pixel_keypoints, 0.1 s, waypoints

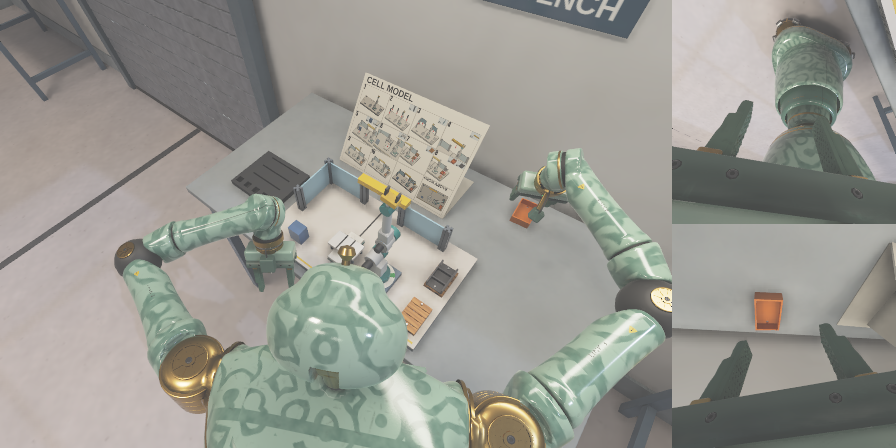R 497 -64 928, 17 22 96, -95 -21 22, 72. L -147 153 897, 4 85 53, 100 0 -8, 64. Base. Camera 909, -7 -57 -82

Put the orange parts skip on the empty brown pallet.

R715428567719453556683439561 L433533498457591500424590500 B500500500
